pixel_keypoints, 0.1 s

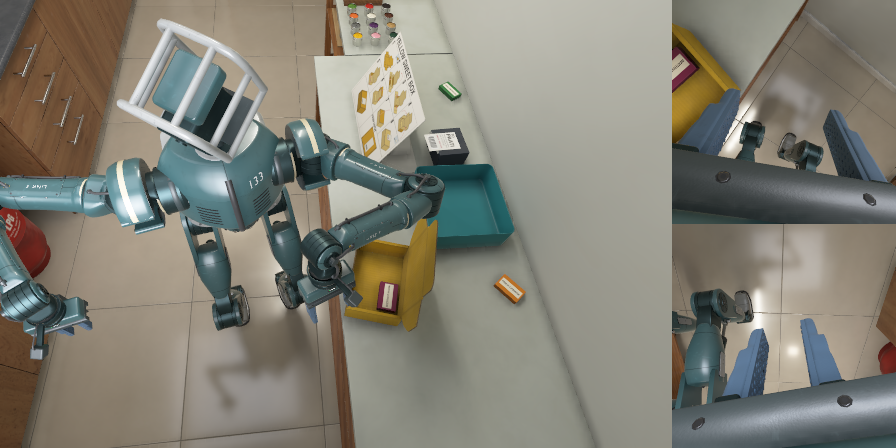R -621 251 967, -6 48 87, -93 28 -22, 30. L -12 189 896, 8 68 73, -88 39 -28, 74. Base. Camera 1142, 6 -49 -87

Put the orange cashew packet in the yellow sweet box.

R216632500 L510552492495617491531588492 B500500500
